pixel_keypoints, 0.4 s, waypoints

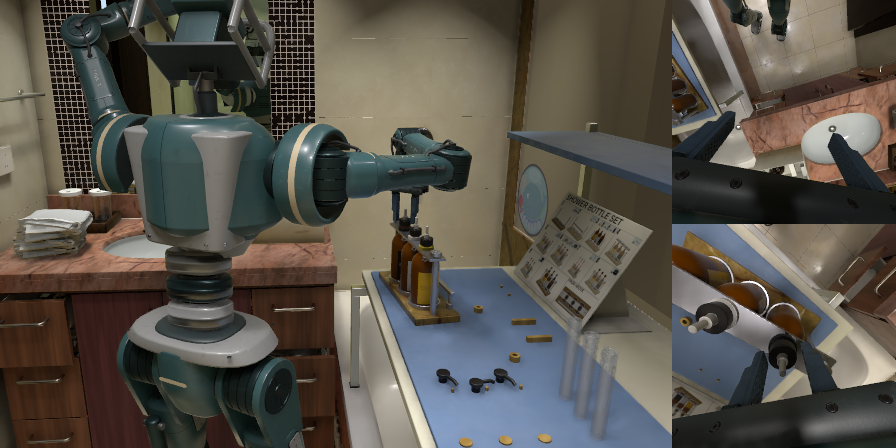R 184 -17 1500, 0 96 29, -84 -16 52, 40. L -308 -355 1393, 0 96 28, -90 -12 41, 110. Base. Camera 1462, 0 -96 -28

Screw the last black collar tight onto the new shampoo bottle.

R569423500578490509556489491 L373210500
